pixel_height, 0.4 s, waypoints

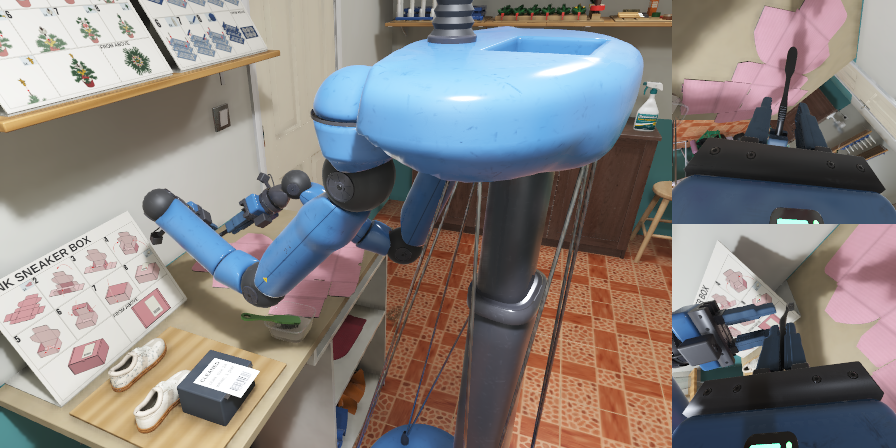R -298 578 1123, -82 57 9, 47 57 67, 9. L -353 595 1113, 28 71 65, -30 -57 76, 34. Base. Camera 807, -1 46 89, 100 3 0

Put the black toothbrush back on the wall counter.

R232226229500500500491 L216236198500500500500 B500500500
